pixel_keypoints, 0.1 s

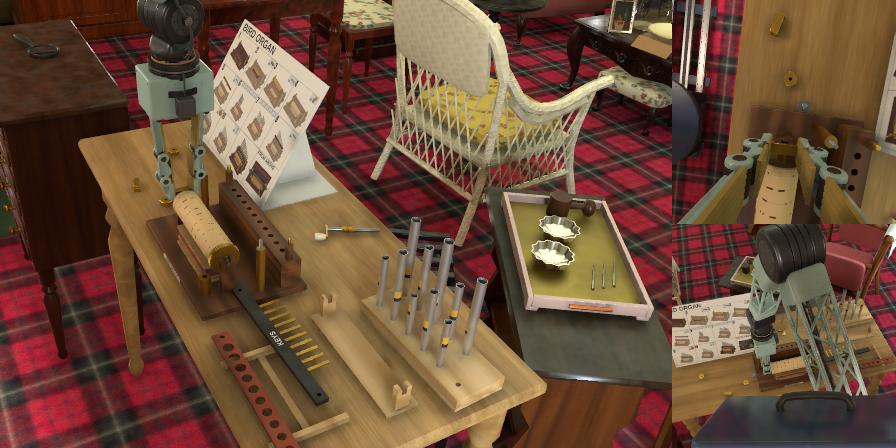R -302 -79 1409, -7 82 57, 87 -23 44, 33. Camera 1648, 7 -82 -57

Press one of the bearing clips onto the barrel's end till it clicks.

R342365505336449507355442502
